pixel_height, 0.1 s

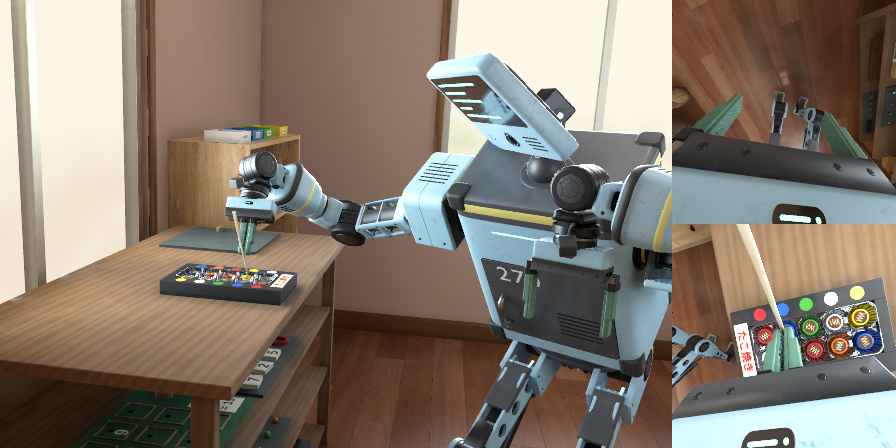R -198 348 1457, -8 88 -48, -99 0 16, 4. L 375 321 963, 0 100 -1, -76 1 65, 110. Base. Camera 453, 1 19 98, 100 -4 0

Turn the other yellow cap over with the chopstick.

R243252099503500499496 L565318132 B500500500
